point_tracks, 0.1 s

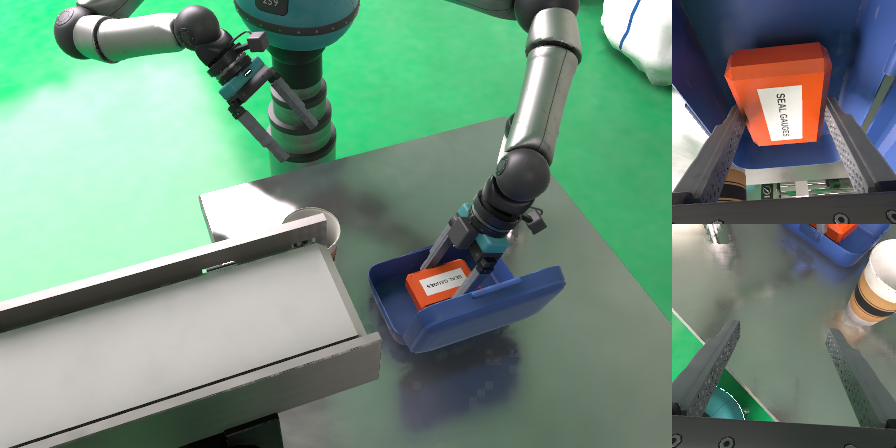R -66 -142 1110, 65 71 26, -50 67 -56, 80. L 158 95 1032, -39 70 59, 34 71 -61, 70. Camera 883, 0 -65 -76
0: (244.2, 80.7, 1.078)
1: (310.4, 118.9, 1.138)
2: (278.1, 155.2, 1.082)
10: (479.5, 230.6, 0.961)
11: (451.9, 308.6, 1.005)
12: (426.2, 263.5, 1.060)

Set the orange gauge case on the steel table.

0: (244.1, 80.5, 1.078)
1: (310.3, 118.8, 1.138)
2: (278.0, 155.1, 1.082)
10: (481.9, 215.4, 0.942)
11: (453.0, 294.5, 0.987)
12: (427.9, 251.1, 1.040)
